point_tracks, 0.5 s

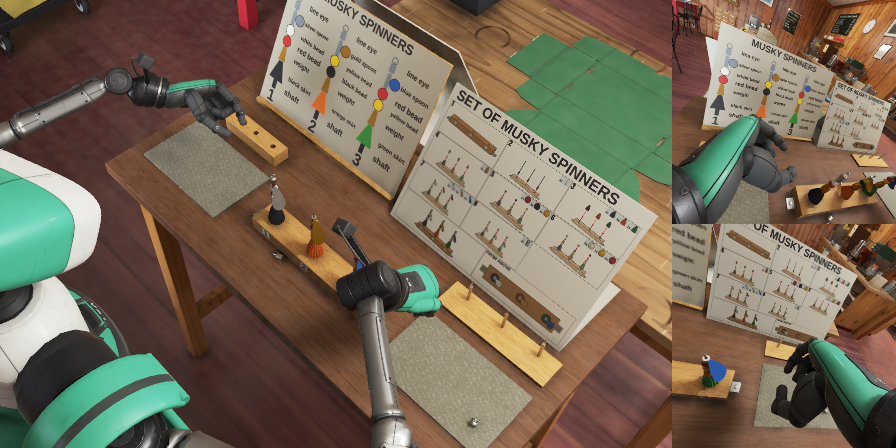R 107 124 1199, -11 46 88, 90 -34 29, 9, tips 18 30 106, 18 64 107, 7 44 74, -10 40 66, -22 39 60. L -195 -187 1398, 68 73 8, -62 62 -47, 14, tips 15 -27 124, 15 -68 126, 6 -43 74, -10 -40 66, -21 -39 60. Base. Camera 1181, 1 -60 -80
0: (415.7, 269.8, 1.093)
1: (392.8, 302.8, 1.195)
2: (408.5, 296.2, 1.203)
3: (0.018, 0.030, 0.106)
4: (0.018, 0.064, 0.107)
5: (0.007, 0.044, 0.074)
6: (-0.010, 0.040, 0.066)
7: (-0.022, 0.039, 0.060)
10: (188.2, 76.9, 1.389)
11: (225.7, 129.5, 1.390)
12: (238.1, 119.4, 1.406)
13: (0.015, -0.027, 0.124)
14: (0.015, -0.068, 0.126)
15: (0.006, -0.043, 0.074)
16: (-0.010, -0.040, 0.066)
17: (-0.021, -0.039, 0.060)
base: (0.000, 0.000, 0.000)

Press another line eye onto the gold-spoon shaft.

0: (458.7, 331.7, 1.086)
1: (436.8, 365.1, 1.185)
2: (453.1, 359.6, 1.191)
5: (0.006, 0.044, 0.074)
7: (-0.021, 0.039, 0.060)
10: (188.1, 76.8, 1.389)
11: (225.7, 129.3, 1.390)
12: (238.0, 119.3, 1.406)
13: (0.015, -0.026, 0.124)
14: (0.015, -0.067, 0.126)
17: (-0.021, -0.039, 0.059)
